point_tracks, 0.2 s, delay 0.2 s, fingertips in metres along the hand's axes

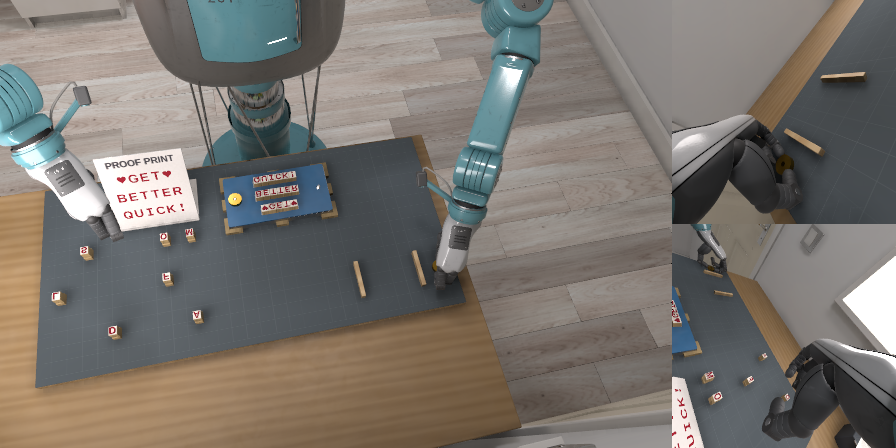R -354 -5 750, -5 43 90, 60 74 -32, 21, tips 17 22 106, 17 72 107, 6 44 74. L 197 86 928, -5 43 90, 13 -89 43, 12, tips 17 -27 107, 17 -64 108, 6 -44 74. Base. Camera 876, 5 -43 -90
0: (74.1, 180.9, 0.642)
1: (102.0, 210.4, 0.756)
2: (113.9, 229.9, 0.743)
3 thumb: (0.017, 0.022, 0.106)
4 index: (0.017, 0.072, 0.107)
5 middle: (0.006, 0.044, 0.074)
10: (453.9, 243.0, 0.819)
11: (437.5, 259.8, 0.934)
12: (436.7, 275.1, 0.921)
13 thumb: (0.017, -0.027, 0.107)
14 index: (0.017, -0.064, 0.108)
15 middle: (0.006, -0.044, 0.074)
base: (0.000, 0.000, 0.000)

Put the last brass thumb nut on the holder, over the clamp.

0: (74.2, 180.9, 0.642)
1: (102.1, 210.3, 0.756)
2: (114.0, 230.0, 0.743)
3 thumb: (0.017, 0.021, 0.106)
5 middle: (0.006, 0.043, 0.074)
10: (453.6, 243.3, 0.821)
11: (437.2, 262.7, 0.934)
12: (436.7, 272.3, 0.925)
13 thumb: (0.018, -0.032, 0.105)
14 index: (0.019, -0.059, 0.105)
15 middle: (0.006, -0.044, 0.071)
